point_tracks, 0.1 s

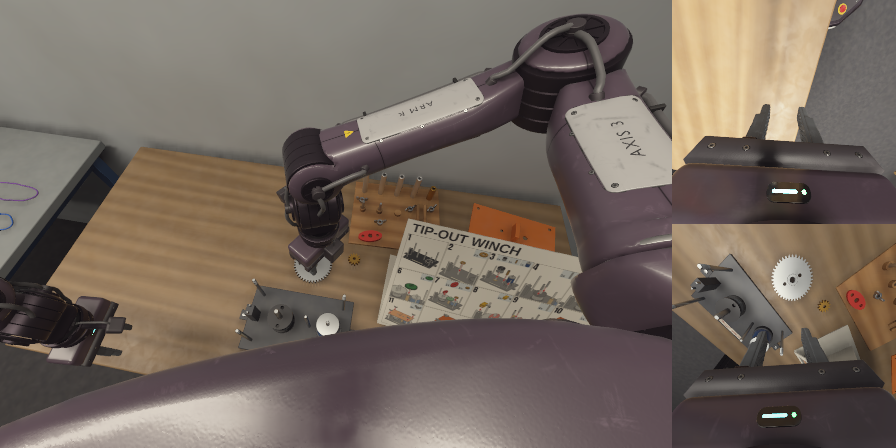R -30 73 617, -1 49 87, 66 -65 37, 49. L -449 238 614, 0 50 87, -9 87 -49, 39. Base. Head -10 60. Camera 1614, 0 -50 -87
0: (318.1, 231.1, 0.512)
1: (309.2, 270.0, 0.604)
2: (331.7, 247.1, 0.629)
10: (73.8, 327.1, 0.510)
11: (111.6, 353.4, 0.599)
12: (124.3, 323.4, 0.628)
base: (0.000, 0.000, 0.000)
head: (-0.174, 1.047)

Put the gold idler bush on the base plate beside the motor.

0: (344.2, 210.0, 0.530)
1: (331.9, 248.4, 0.624)
2: (353.7, 231.7, 0.644)
10: (73.4, 327.6, 0.510)
11: (111.2, 353.9, 0.599)
12: (124.0, 323.9, 0.628)
